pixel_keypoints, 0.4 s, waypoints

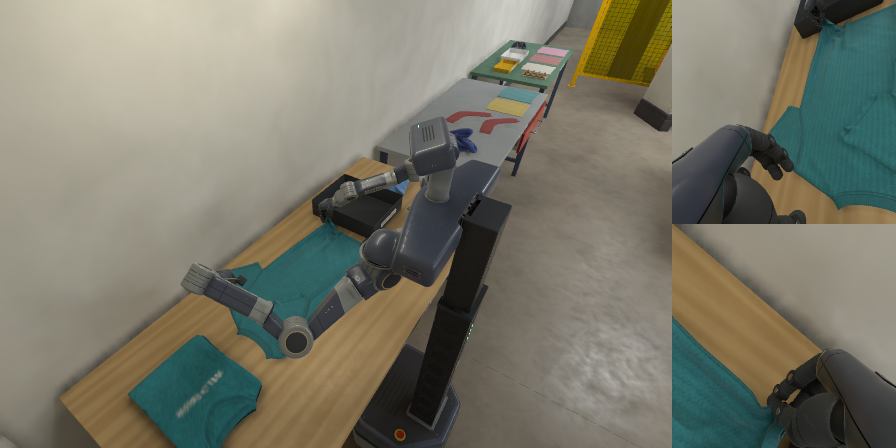R -43 -18 1761, 1 74 67, -82 -37 43, 0, tips 20 52 120, 26 59 127, 5 39 118, -10 43 56, -22 41 51. L -341 228 1185, 1 77 64, 0 64 -77, 39, tips 15 -20 124, 24 -74 125, 6 -74 125, -10 -40 66, -22 -39 60. Base. Camera 1987, 0 -77 -64

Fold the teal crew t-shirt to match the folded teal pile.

R492465496495496496491494496t500526483i492474488m500498498r500500500l500500500 L385567501391617497396593504t500499500i500500500m500500500r500500500l500500499 B519502499
